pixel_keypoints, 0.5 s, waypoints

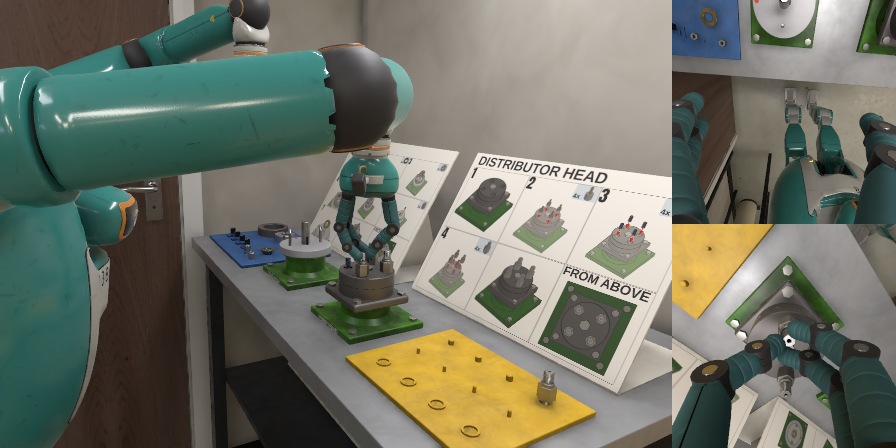R 47 41 788, -3 97 24, -98 -8 20, 0, tips 0 -7 144, 12 11 147, -12 1 144. L -156 -146 933, -2 97 24, 49 22 -85, 126, tips 0 75 145, 12 -74 147, -12 -74 147. Base. Camera 355, 2 -97 -23

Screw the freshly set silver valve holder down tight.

R534425497532541488530535507t500511495i500487495m500497499 L415283501 B500500500
